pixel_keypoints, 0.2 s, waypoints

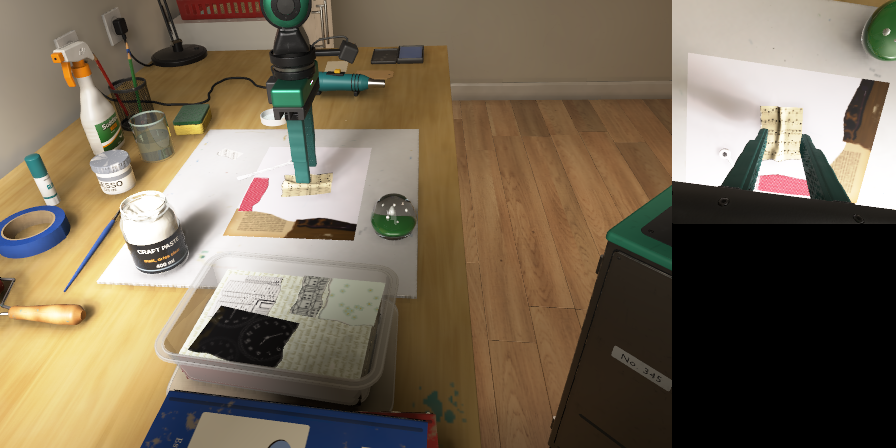R -52 -98 877, 7 80 59, -15 59 -79, 45. Camera 484, -7 -80 -59

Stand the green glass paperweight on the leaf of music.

R469284451481372466471408444
